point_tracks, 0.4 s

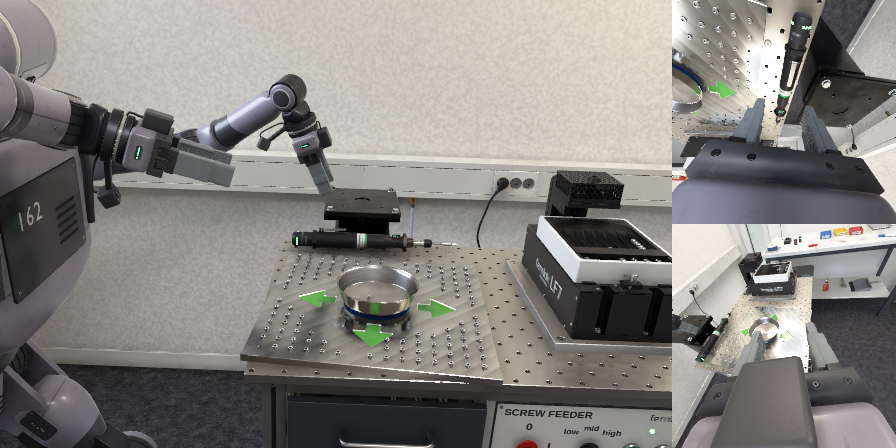R -154 -76 784, 92 25 31, 22 34 -91, 60. L -23 -88 1240, 35 84 42, 3 -45 89, 52. Camera 526, 3 -93 -36
0: (130.9, 140.6, 0.746)
1: (220.4, 159.8, 0.820)
2: (222.7, 174.6, 0.747)
10: (303.5, 131.7, 1.190)
11: (325.2, 175.7, 1.273)
12: (323.8, 188.8, 1.208)

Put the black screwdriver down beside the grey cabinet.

10: (303.0, 129.9, 1.188)
11: (324.5, 174.2, 1.270)
12: (323.1, 187.2, 1.206)
